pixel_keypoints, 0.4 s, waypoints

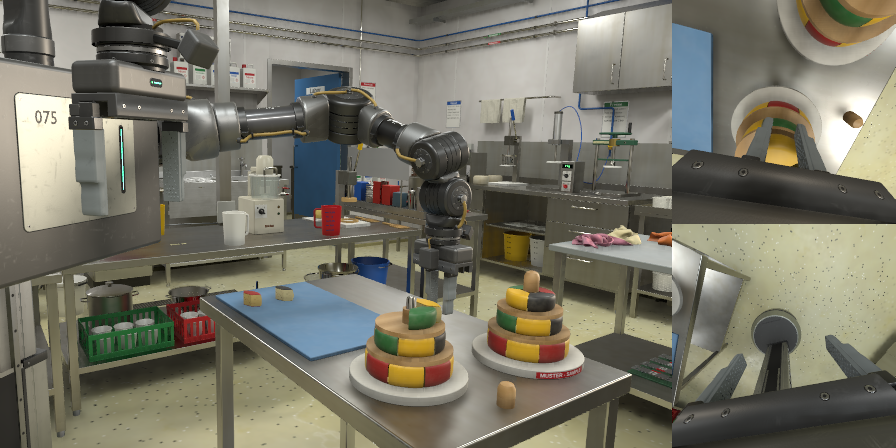R -193 -28 525, -2 99 16, -29 14 -95, 110. L 198 155 1028, -2 99 15, 56 13 -82, 31. Base. Camera 439, 2 -99 -15

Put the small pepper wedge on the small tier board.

R298267500 L604528496609624498592615494 B500500500
